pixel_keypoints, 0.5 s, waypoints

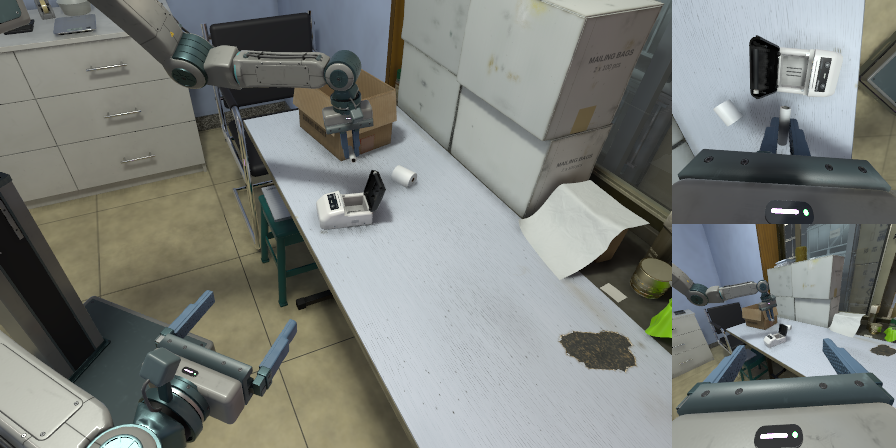R -113 116 569, 39 -55 74, 92 25 -29, 110. L 38 -179 1122, 11 73 67, -98 19 -5, 14. Camera 762, 0 -75 -66

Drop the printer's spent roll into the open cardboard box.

R350754501367613500456661500 L517235537515306536525303535
